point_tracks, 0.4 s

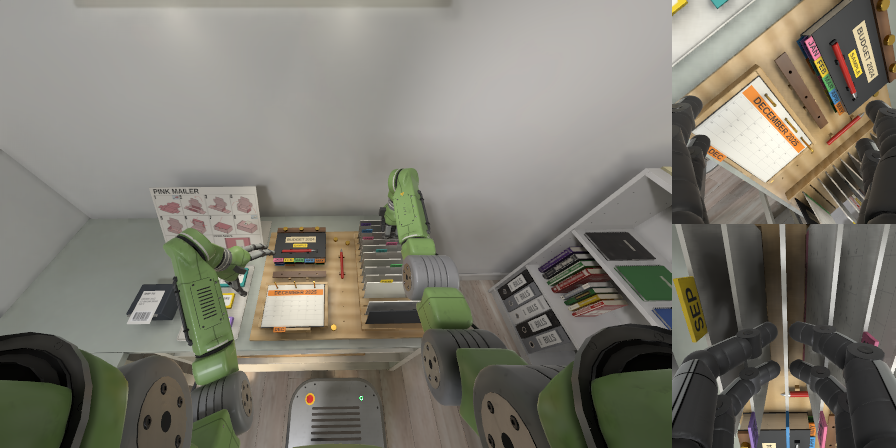R 203 31 870, 0 63 78, 1 78 -63, 8, tips 18 -12 147, 18 12 146, -18 12 147, -18 -11 146. L -258 144 707, 21 35 91, 53 -82 20, 126, tips 18 74 147, 18 -74 147, -18 -74 147, -18 74 147. Base. Camera 859, 0 -63 -77
0: (393.6, 210.3, 0.776)
1: (386.8, 228.1, 0.878)
2: (388.0, 234.0, 0.861)
3: (0.018, -0.012, 0.147)
4: (0.018, 0.012, 0.146)
5: (-0.018, 0.012, 0.147)
6: (-0.018, -0.011, 0.146)
10: (228.8, 261.3, 0.598)
11: (266.9, 249.1, 0.721)
12: (238.9, 289.1, 0.693)
13: (0.018, 0.074, 0.147)
14: (0.018, -0.074, 0.147)
15: (-0.018, -0.074, 0.147)
16: (-0.018, 0.074, 0.147)
base: (0.000, 0.000, 0.000)

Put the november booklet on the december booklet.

0: (393.4, 210.8, 0.778)
1: (386.8, 229.6, 0.878)
2: (387.7, 233.7, 0.865)
3: (0.018, -0.007, 0.147)
4: (0.018, 0.008, 0.146)
5: (-0.018, 0.006, 0.147)
6: (-0.018, -0.008, 0.146)
10: (229.0, 261.0, 0.599)
11: (267.0, 249.0, 0.722)
12: (239.0, 288.9, 0.694)
